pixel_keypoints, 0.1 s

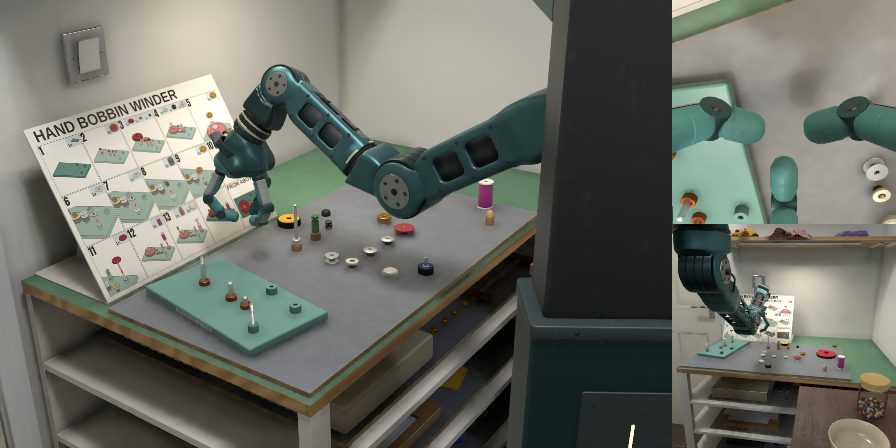R -150 -6 1460, 0 90 43, 99 -5 10, 28, tips 0 -22 136, 20 11 136, -20 11 136. Base. Camera 664, -2 -91 -40

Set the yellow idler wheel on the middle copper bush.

R419378532407475532437474530t500500500i500500500m500500501 B500500500
